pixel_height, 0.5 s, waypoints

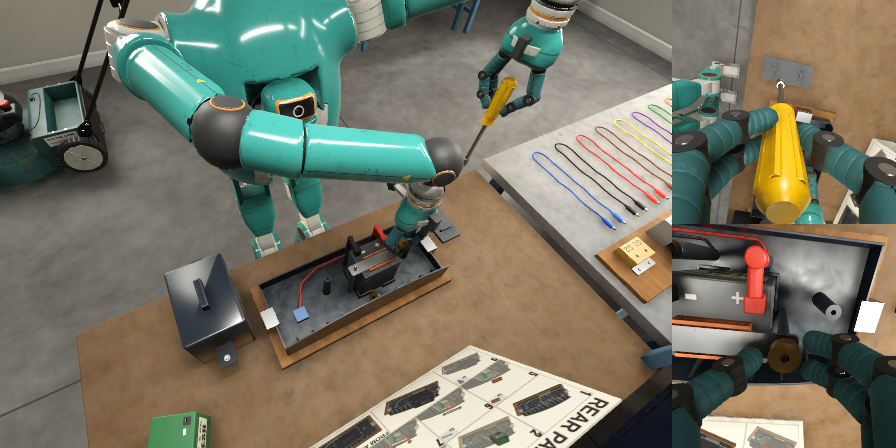R 176 585 352, 2 100 1, 80 -2 60, 27, tips 0 -24 145, 12 21 146, -12 19 146. L 327 377 532, 0 100 0, 61 0 -79, 13, tips 0 16 145, 12 -12 145, -12 -16 146. Base. Camera 742, 5 83 55, 100 -6 0

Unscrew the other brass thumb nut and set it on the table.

R403239157500638499501t500501500i500500500m500503501 L498103365500500500487t500479490i500513494m500521491 B500500500
